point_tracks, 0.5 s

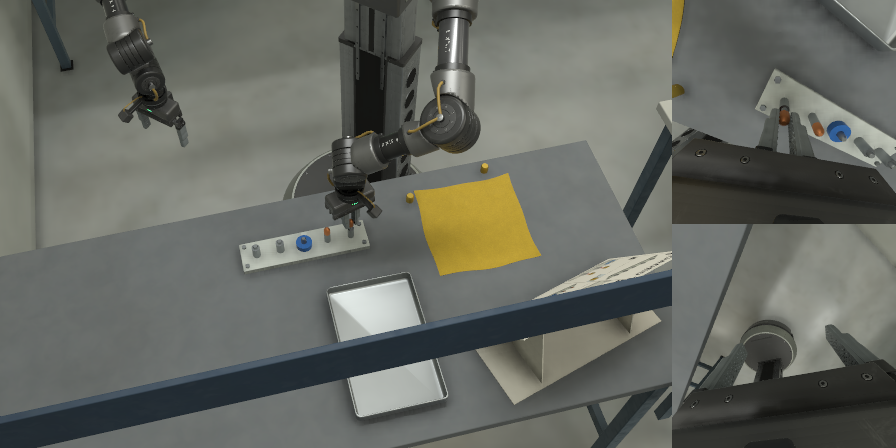R -430 -231 1978, 3 55 84, -86 -42 30, 110. L 35 -7 1928, 3 55 84, -87 42 -24, 15. Base. Camera 1690, -3 -55 -84
0: (153.7, 98.8, 1.878)
1: (184.7, 141.2, 1.959)
2: (143.8, 121.4, 1.998)
10: (348.8, 191.8, 1.828)
11: (343.2, 223.1, 1.924)
12: (355.5, 217.3, 1.933)
base: (0.000, 0.000, 0.000)

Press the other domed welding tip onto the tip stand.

0: (153.7, 98.8, 1.878)
1: (184.8, 141.2, 1.959)
2: (143.9, 121.4, 1.998)
10: (348.8, 195.1, 1.836)
11: (345.7, 224.9, 1.934)
12: (352.9, 221.4, 1.939)
